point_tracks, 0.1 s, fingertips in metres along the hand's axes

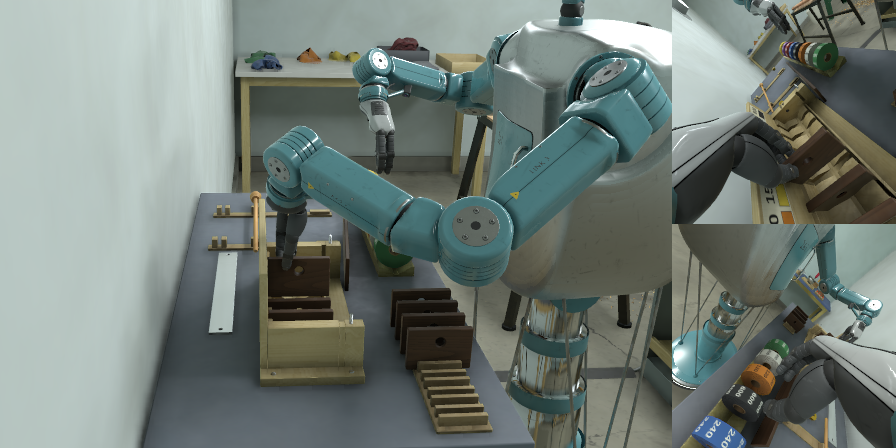R 100 -130 1644, -3 94 34, 10 34 -94, 40, tips 15 19 124, 24 74 125, 6 74 125. L -80 55 1218, -11 94 32, 14 33 -93, 6, tips 14 -35 125, 24 -56 126, 6 -57 125. Base. Camera 601, 3 -94 -34
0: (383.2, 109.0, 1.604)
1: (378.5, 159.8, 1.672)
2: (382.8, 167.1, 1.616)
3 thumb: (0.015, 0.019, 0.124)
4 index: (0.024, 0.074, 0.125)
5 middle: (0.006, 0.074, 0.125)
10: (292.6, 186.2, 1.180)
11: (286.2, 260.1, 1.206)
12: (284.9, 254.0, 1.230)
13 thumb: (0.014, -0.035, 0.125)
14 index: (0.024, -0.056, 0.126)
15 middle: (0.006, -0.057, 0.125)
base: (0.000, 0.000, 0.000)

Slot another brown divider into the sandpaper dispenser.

0: (383.2, 108.9, 1.604)
1: (378.5, 159.8, 1.672)
2: (382.8, 167.1, 1.616)
3 thumb: (0.015, 0.020, 0.124)
4 index: (0.024, 0.075, 0.125)
5 middle: (0.006, 0.075, 0.125)
10: (292.0, 189.8, 1.182)
11: (285.5, 262.7, 1.211)
12: (284.4, 258.1, 1.230)
13 thumb: (0.016, -0.052, 0.120)
14 index: (0.022, -0.045, 0.122)
15 middle: (0.006, -0.049, 0.121)
